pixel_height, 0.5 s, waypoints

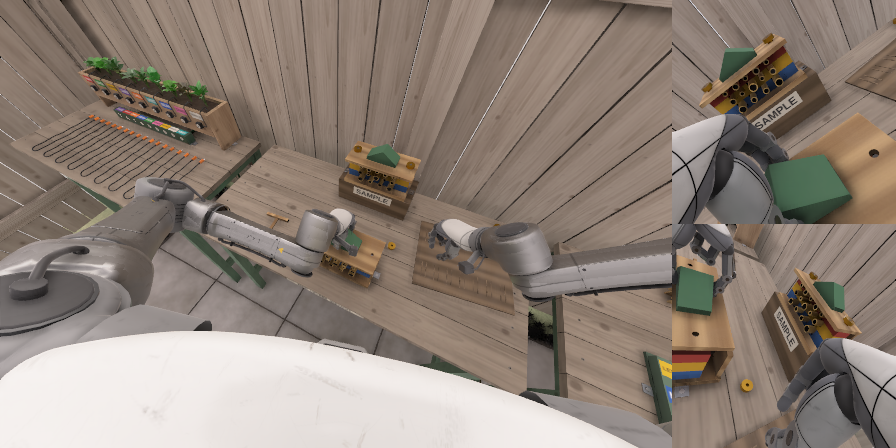R 283 569 290, 0 100 0, -33 0 94, 10, tips 16 32 134, 16 69 136, 7 47 80, -11 44 71. L 23 608 354, 1 100 2, -43 3 -90, 46, tips 13 -18 134, 26 -80 135, 7 -81 135, -12 -47 60. Base. Camera 769, 0 83 56, 100 0 0

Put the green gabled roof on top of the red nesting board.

R435249201500500500501t500500500i500500500m500500500r500500500 L343239148501501501486t501473494i498512498m499513496r500501500 B500500500
